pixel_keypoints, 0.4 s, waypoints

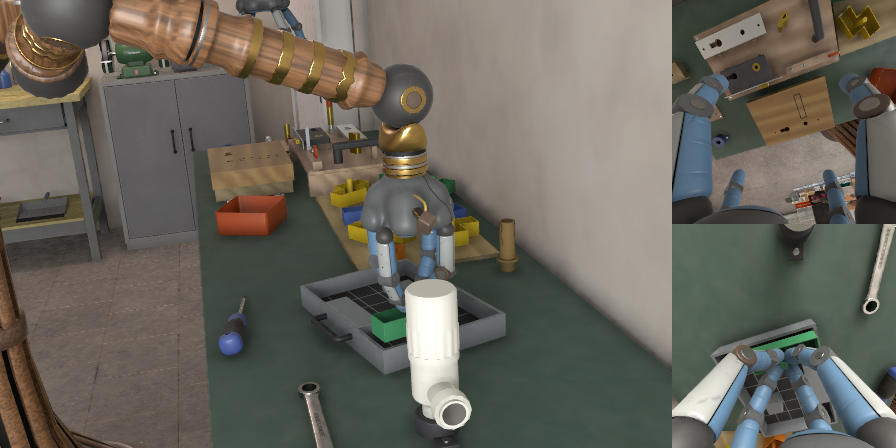R 106 102 1134, 8 95 31, -80 -13 59, 7, tips 0 -13 178, 13 0 178, 0 13 179, -13 0 179. L -171 -427 2048, 8 95 31, 58 21 -78, 195, tips 0 110 179, 110 0 179, 0 -110 179, -110 0 179. Base. Camera 551, -8 -95 -31

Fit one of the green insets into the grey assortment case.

R571501503581623506569619502t500519488i472500481m500472481r529500480 L427174500455250500411244500 B500500500
